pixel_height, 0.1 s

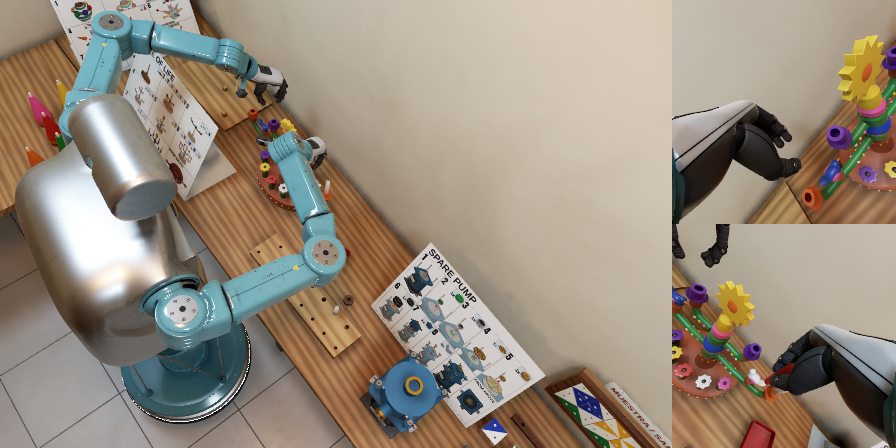R 50 1245 802, 0 100 -1, 68 1 73, 4, tips 15 36 125, 21 55 126, 4 56 125. L -66 1269 1037, 1 100 -1, -91 0 -42, 29, tips 15 -25 124, 21 -69 126, 4 -69 125. Base. Camera 1532, 9 89 45, 100 -10 0

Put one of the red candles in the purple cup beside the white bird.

R306147312501499500496t501506499i500496498m500498500 L270099262500500500501t500500500i500500500m500500500
